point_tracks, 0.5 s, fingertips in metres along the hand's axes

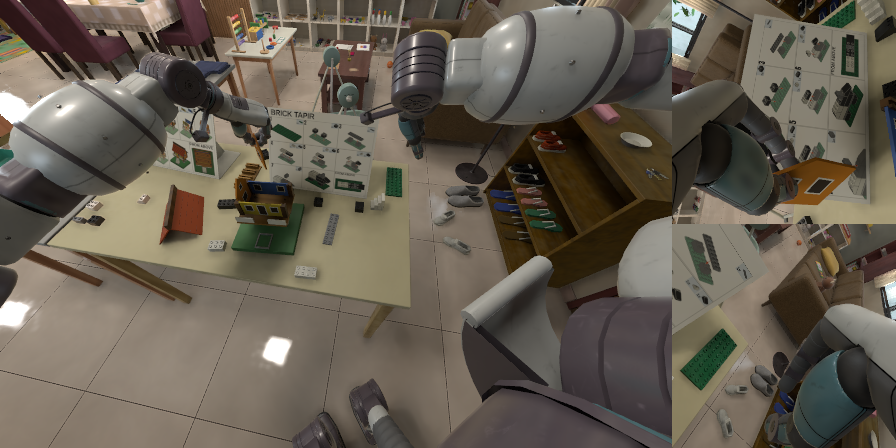R 214 -205 592, 42 55 72, 9 -81 57, 14, tips 22 34 153, 23 82 155, 9 54 92. L -241 -253 670, -20 20 96, -89 36 -26, 0, tips 21 -49 153, 33 -69 154, 9 -68 154. Base. Head -30 55. Camera 651, 0 -57 -82
0: (407.6, 102.7, 0.505)
1: (417.0, 149.4, 0.582)
2: (415.4, 141.5, 0.601)
3 thumb: (0.022, 0.034, 0.153)
4 index: (0.023, 0.082, 0.155)
5 middle: (0.009, 0.054, 0.092)
10: (247.5, 111.3, 0.554)
11: (251.1, 139.2, 0.667)
12: (257.7, 137.4, 0.672)
13 thumb: (0.021, -0.049, 0.153)
14 index: (0.033, -0.069, 0.154)
15 middle: (0.009, -0.068, 0.154)
base: (0.000, 0.000, 0.000)
head: (-0.525, 0.959)

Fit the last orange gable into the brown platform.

0: (407.5, 103.0, 0.506)
1: (416.9, 149.6, 0.582)
2: (415.4, 141.7, 0.602)
5 middle: (0.009, 0.054, 0.093)
10: (254.5, 125.9, 0.485)
11: (264.9, 152.9, 0.602)
12: (272.5, 152.6, 0.603)
13 thumb: (0.023, -0.064, 0.148)
14 index: (0.032, -0.062, 0.152)
15 middle: (0.008, -0.060, 0.151)
